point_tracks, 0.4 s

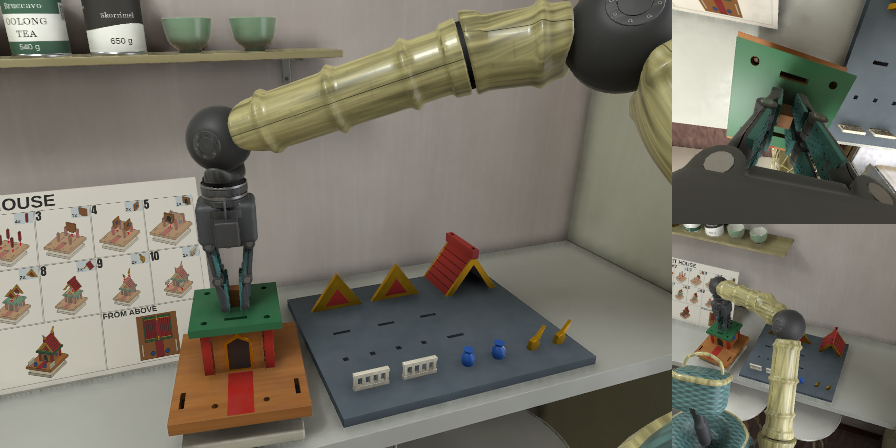R -152 102 745, 1 93 36, 98 -8 16, 15. Camera 535, -2 -93 -36
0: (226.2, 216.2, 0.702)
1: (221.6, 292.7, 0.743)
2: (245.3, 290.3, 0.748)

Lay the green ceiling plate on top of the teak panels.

0: (226.9, 222.2, 0.705)
1: (227.4, 297.6, 0.747)
2: (241.1, 296.2, 0.750)
